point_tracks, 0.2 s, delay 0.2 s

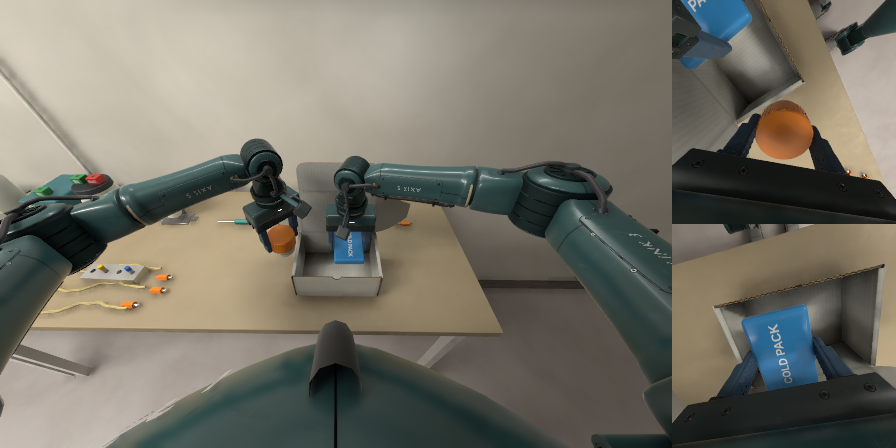R 33 53 584, 0 70 71, -100 0 0, 74. L -133 36 545, 0 71 70, -72 49 -49, 64. Base. Head 0 45. Camera 588, 0 -71 -70
0: (349.9, 209.1, 0.499)
1: (365.8, 243.6, 0.584)
2: (329.6, 243.4, 0.584)
10: (270.5, 198.8, 0.460)
11: (265.3, 247.0, 0.524)
12: (294.4, 229.0, 0.565)
base: (0.000, 0.000, 0.000)
head: (-0.001, 0.781)

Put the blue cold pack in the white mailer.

0: (350.5, 212.5, 0.507)
1: (364.3, 246.1, 0.592)
2: (332.3, 245.8, 0.593)
10: (270.4, 199.0, 0.460)
11: (266.8, 246.1, 0.526)
12: (293.1, 230.1, 0.562)
head: (-0.003, 0.781)
